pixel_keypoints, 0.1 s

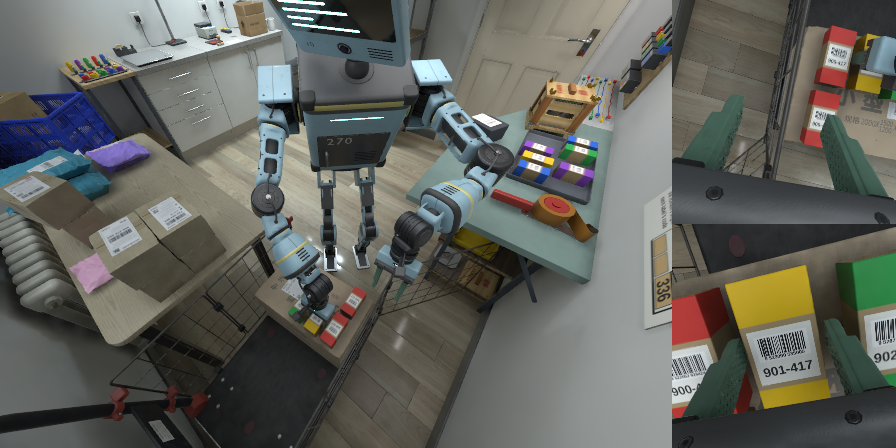R -69 349 876, -7 72 69, -83 -43 36, 61. L 145 188 682, -21 84 50, -82 -43 37, 61. Base. Camera 1490, -2 -64 -77

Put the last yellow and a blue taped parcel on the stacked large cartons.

R481609469489644471471624472 L563548500 B500500500
